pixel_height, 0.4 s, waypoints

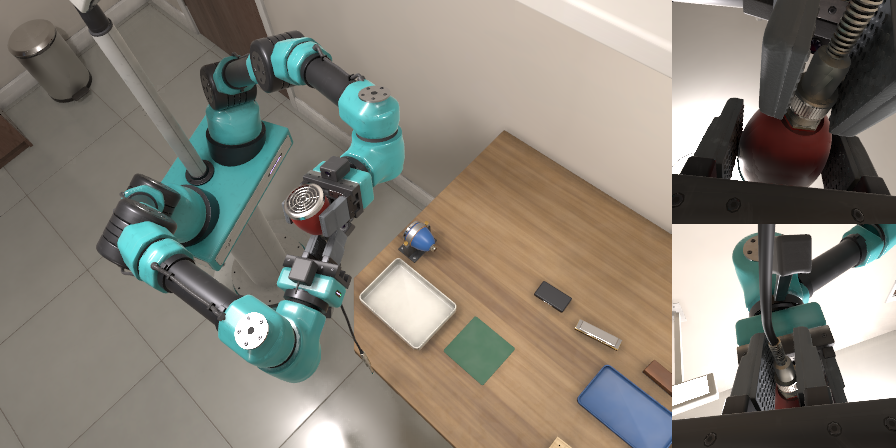R -142 802 410, 35 -9 93, -90 22 36, 18. L -161 734 412, -54 -33 -77, 84 -22 -49, 60. Camera 1396, -14 87 47, 99 16 0

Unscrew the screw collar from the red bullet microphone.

R330235595513560491482 L308215662500500500490
